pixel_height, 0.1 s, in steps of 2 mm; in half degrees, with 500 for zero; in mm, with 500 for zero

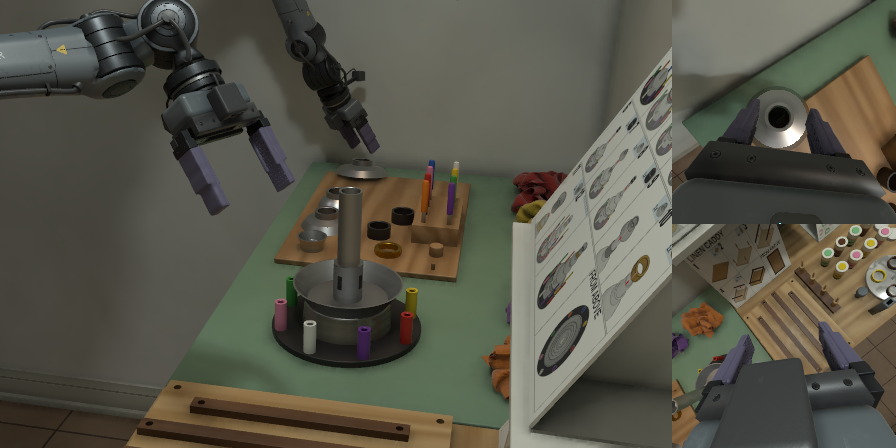R -90 364 951, 49 77 -42, -65 0 -76, 94. L 79 638 1982, 48 85 20, 57 -13 -81, 66. Camera 1561, 1 39 92, 100 -2 0

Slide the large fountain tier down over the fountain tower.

R249188599 L362150453500499501500
